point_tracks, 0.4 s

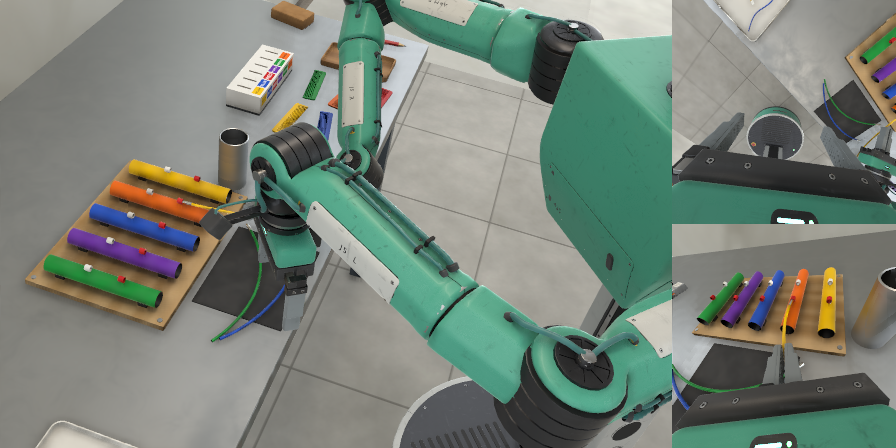R -151 -23 1375, -91 33 25, -4 -67 74, 4. L -75 81 1001, -12 73 68, -32 -67 67, 110. Camera 994, 12 -73 -68
0: (311.2, 187.3, 1.345)
1: (250.2, 214.4, 1.367)
2: (250.8, 205.6, 1.384)
10: (284.3, 217.6, 0.919)
11: (264.4, 250.4, 1.044)
12: (291.2, 323.3, 0.957)

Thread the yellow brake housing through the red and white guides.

0: (309.5, 186.9, 1.346)
1: (248.6, 213.5, 1.369)
2: (249.1, 205.9, 1.384)
10: (284.5, 217.7, 0.919)
11: (264.5, 250.4, 1.044)
12: (291.3, 323.3, 0.957)
